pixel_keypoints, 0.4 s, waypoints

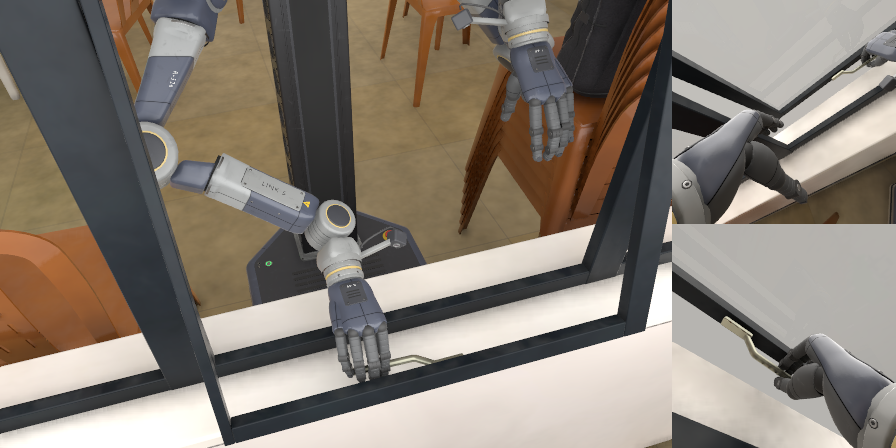R 63 218 828, 18 96 20, 18 16 -97, 1, tips 15 39 125, 21 56 126, 4 54 126, -13 55 123, -28 56 109. L 303 -147 892, 6 73 68, -25 -65 72, 96, tips 15 12 123, 21 -106 124, 4 -106 125, -13 -107 122, -28 -104 102. Camera 1382, -6 -73 -68

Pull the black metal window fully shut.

R523580514534685518536691523t505538478i499475487m500488494r502492496l501495499 L698263500668337500703394499
